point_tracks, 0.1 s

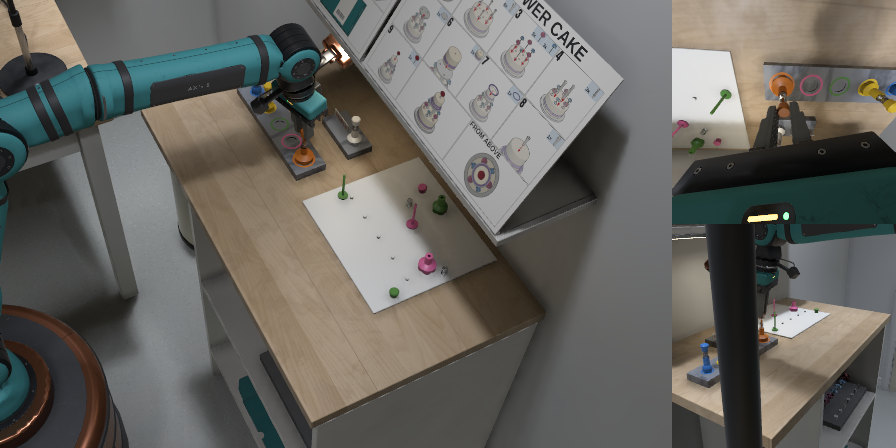R -64 -191 1792, 6 53 85, -70 -58 41, 17. Camera 1415, 4 -61 -79
0: (297.4, 89.5, 1.691)
1: (309.5, 133.4, 1.784)
2: (296.8, 123.5, 1.800)

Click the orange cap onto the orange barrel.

0: (297.6, 94.3, 1.700)
1: (306.7, 135.5, 1.797)
2: (299.9, 130.1, 1.806)
